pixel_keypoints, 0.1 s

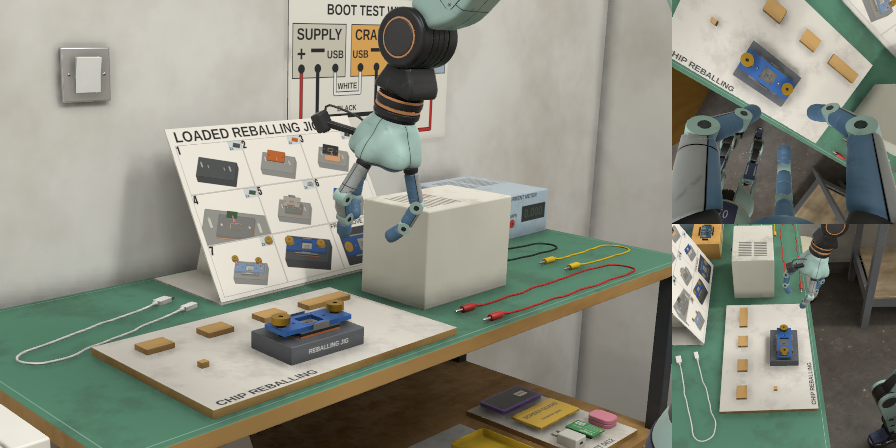R 38 -2 1207, -25 89 38, 66 -14 74, 60, tips 0 -38 147, 33 19 146, -33 19 147. Camera 445, 2 -98 -22

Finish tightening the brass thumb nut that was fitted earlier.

done
